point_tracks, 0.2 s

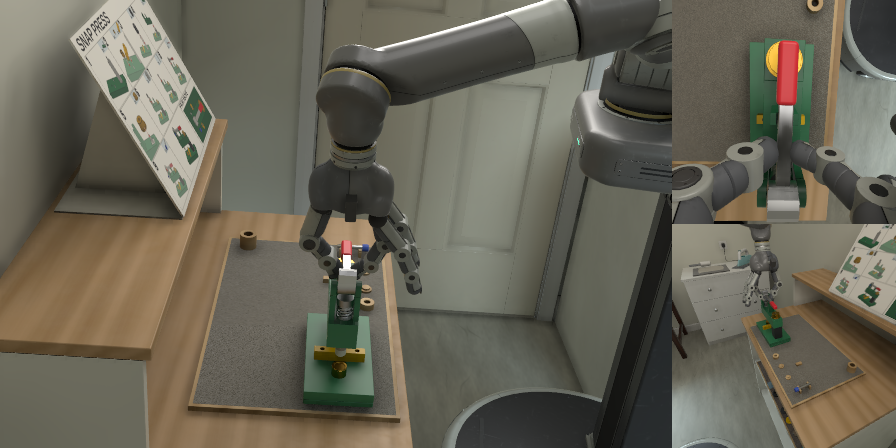R 15 59 1177, -4 81 58, 100 4 0, 6, tips 0 -16 176, 30 95 177, 0 14 177, -30 94 176. Camera 1546, 7 -88 -46
0: (349.9, 193.5, 1.107)
1: (336.6, 264.0, 1.177)
2: (355.2, 264.8, 1.177)
3: (0.000, -0.016, 0.176)
4: (0.030, 0.095, 0.177)
5: (0.000, 0.014, 0.177)
6: (-0.030, 0.094, 0.176)

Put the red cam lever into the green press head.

0: (349.3, 196.5, 1.108)
1: (338.5, 266.6, 1.178)
2: (352.7, 267.2, 1.178)
3: (0.000, -0.005, 0.171)
5: (0.000, -0.004, 0.169)
6: (-0.030, 0.094, 0.177)
